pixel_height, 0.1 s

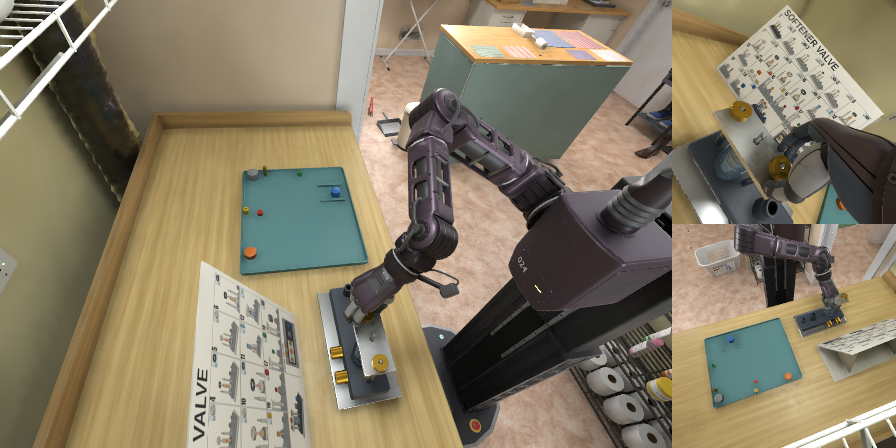R 111 565 261, 0 100 1, -88 1 -47, 38, tips 13 15 105, 20 65 106, 5 65 105, -8 34 55, -18 33 50. Base. Camera 723, 7 76 65, 100 -9 0

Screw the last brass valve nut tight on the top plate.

R367313158500447500491t500509498i500494499m500495499r500500499l500500499 B500500500
